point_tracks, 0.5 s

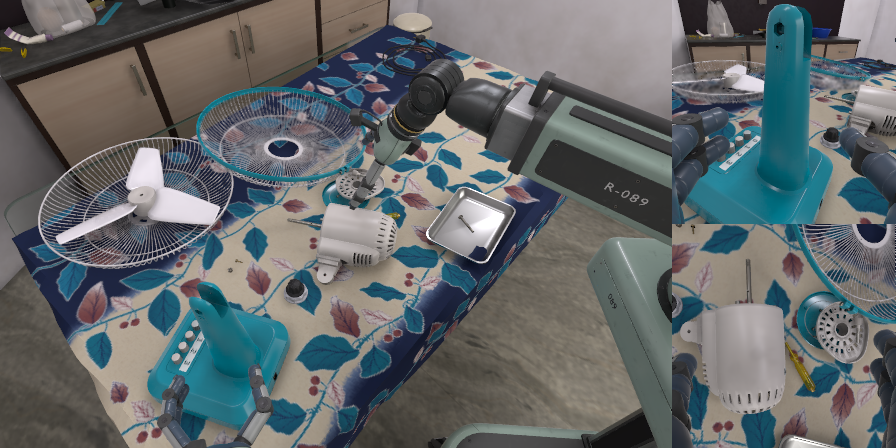R 55 -103 784, -36 37 86, 25 -85 47, 126, tips 0 -75 146, 12 74 147, -12 74 147. L -161 216 552, -20 -64 74, 98 -17 12, 82, tips 0 50 145, 12 -48 147, -12 -49 147. Camera 1488, -2 -66 -75
0: (393.2, 135.0, 0.681)
1: (354.6, 200.5, 0.749)
2: (371.4, 141.0, 0.818)
3: (0.000, -0.075, 0.146)
4: (0.012, 0.074, 0.147)
5: (-0.012, 0.074, 0.147)
10: (214.7, 480.1, 0.462)
11: (254.4, 374.3, 0.558)
12: (178.2, 390.2, 0.546)
13: (0.000, 0.050, 0.145)
14: (0.012, -0.048, 0.147)
15: (-0.012, -0.049, 0.147)

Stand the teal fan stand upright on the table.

3: (0.000, -0.074, 0.145)
10: (213.0, 491.6, 0.451)
11: (254.0, 381.5, 0.546)
12: (176.3, 397.7, 0.534)
14: (0.012, -0.050, 0.146)
15: (-0.012, -0.050, 0.146)
